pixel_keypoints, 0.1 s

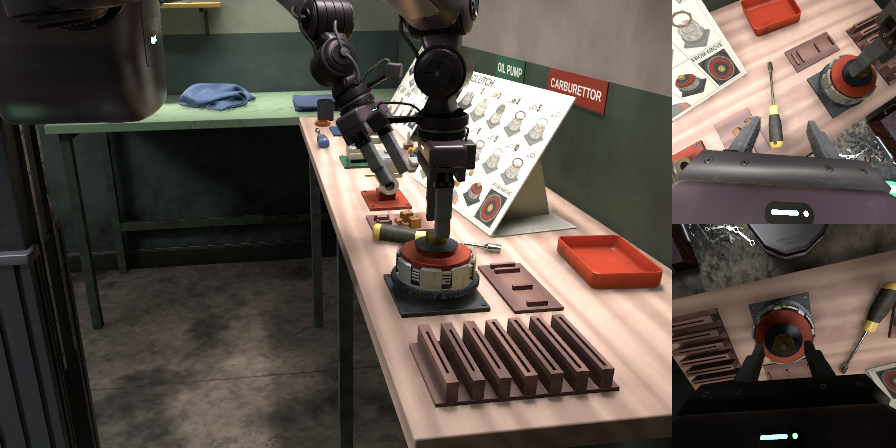R 144 -5 852, 2 93 36, -2 -36 93, 57. L 98 -89 1025, 49 87 6, -47 32 -82, 66. Base. Camera 388, -1 -93 -36

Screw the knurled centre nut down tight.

R595347485602490483591457493 L522328500 B500500500
